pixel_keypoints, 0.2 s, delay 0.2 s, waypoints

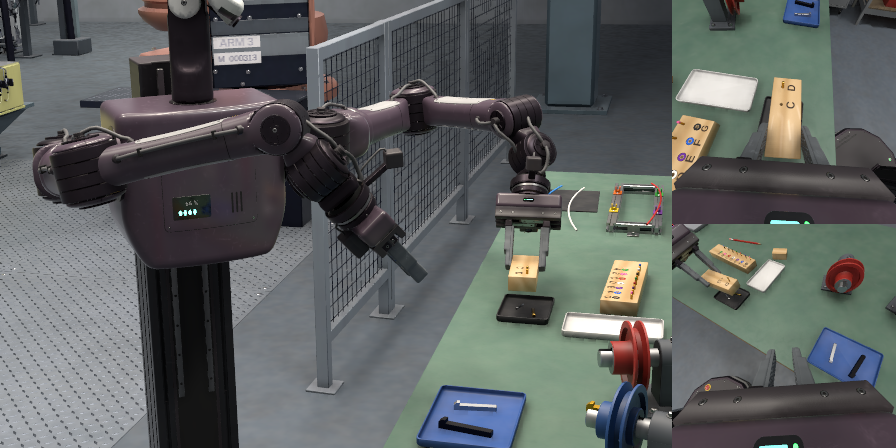R 109 63 1582, 64 65 40, 32 25 -91, 23. L 320 65 1894, -13 90 -42, -98 -4 21, 44. Camera 1526, -3 -96 -28

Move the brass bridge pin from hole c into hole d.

R522484500 L716447559701534558731535561
